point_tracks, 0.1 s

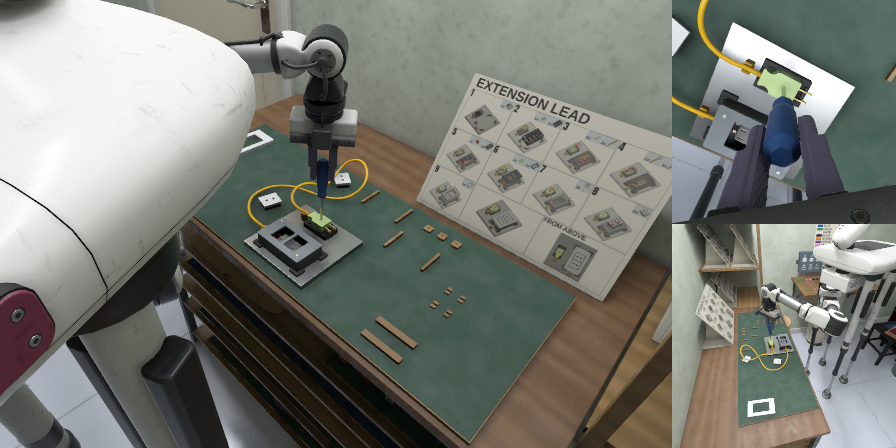R -25 -95 831, -4 74 67, 100 8 -2, 22. Base. Camera 636, 2 -76 -65
0: (323.2, 112.8, 0.751)
1: (310.3, 170.8, 0.832)
2: (332.9, 172.5, 0.831)
base: (0.000, 0.000, 0.000)

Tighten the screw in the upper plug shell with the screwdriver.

0: (321.9, 115.9, 0.757)
1: (313.9, 171.4, 0.843)
2: (328.0, 177.6, 0.830)
